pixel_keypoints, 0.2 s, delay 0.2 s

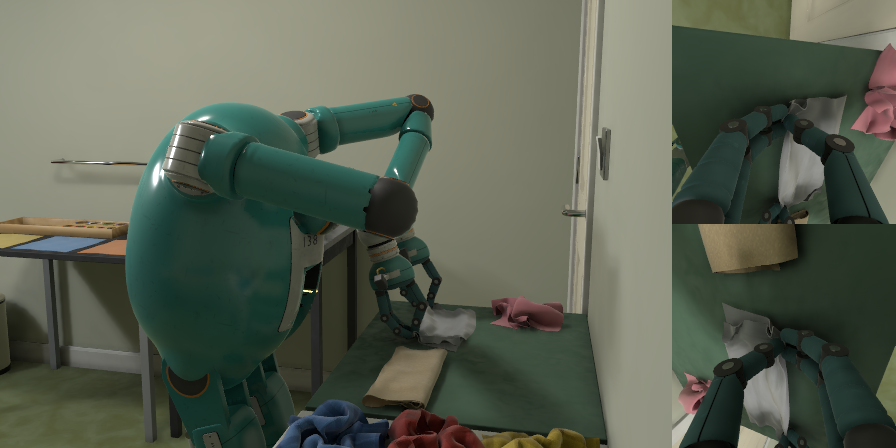R 144 205 1453, 33 94 6, -90 29 32, 0, tips 0 -8 146, 12 4 147, -12 4 147. L 197 171 1635, 34 94 7, 90 -30 -32, 0, tips 0 8 145, 12 -4 147, -12 -3 147. Base. Camera 1299, -1 -98 -17

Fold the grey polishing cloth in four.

R553569500t500512495i500491496m500491496 L570538500t500489495i500509496m500509496 B500500500
